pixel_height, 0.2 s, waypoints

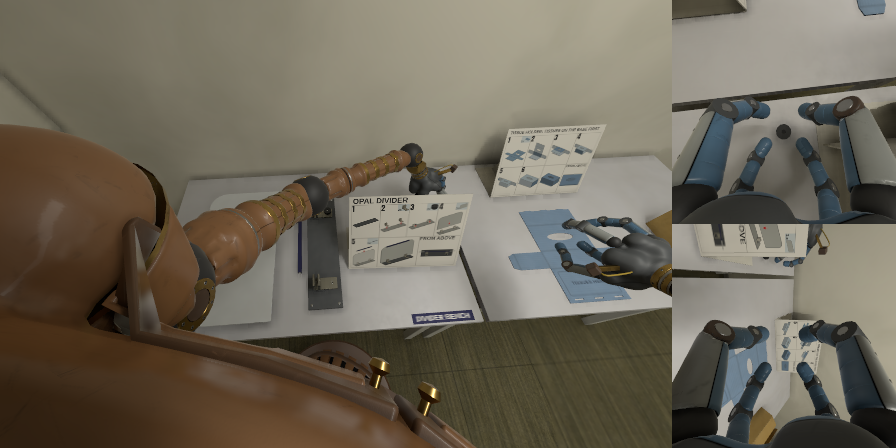R 631 570 322, -6 57 82, 68 -58 46, 65, tips 0 -42 179, 42 0 178, 0 42 179, -42 0 179. L 412 831 651, 56 83 -3, 55 -40 -74, 62, tips 0 41 178, 40 0 179, 0 -41 179, -40 0 179. Base. Head 26 57. Camera 922, 0 84 54, 100 0 0

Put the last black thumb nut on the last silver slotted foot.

R576235352500500500501t500500500i500500500m500500500r500500500 L433200081500500500501t500500500i500500500m500500500r500500501 B500500500
